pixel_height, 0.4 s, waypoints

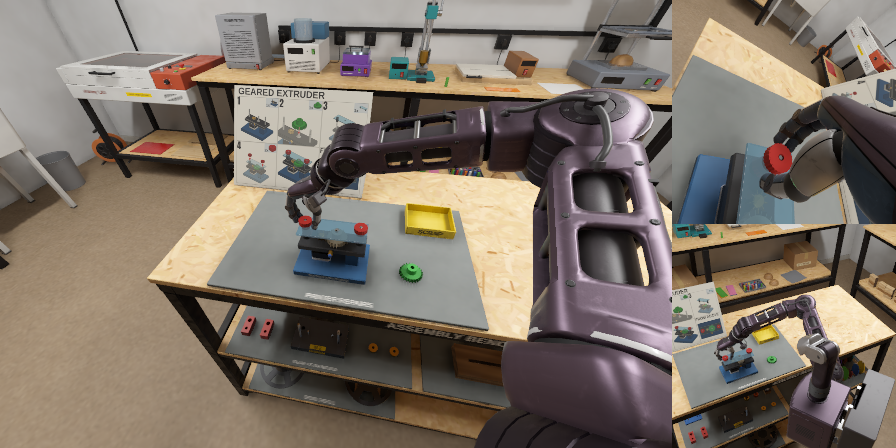R -63 363 417, 1 100 0, -81 1 58, 31, tips 13 18 104, 20 61 105, 5 61 105, -8 33 51, -18 33 46. Base. Head -24 42. Camera 492, 0 67 75, 100 0 0

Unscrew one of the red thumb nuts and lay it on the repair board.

R304219129500595500499t500500500i500501500m501501500r500501504l500501503 B500500500 E501500
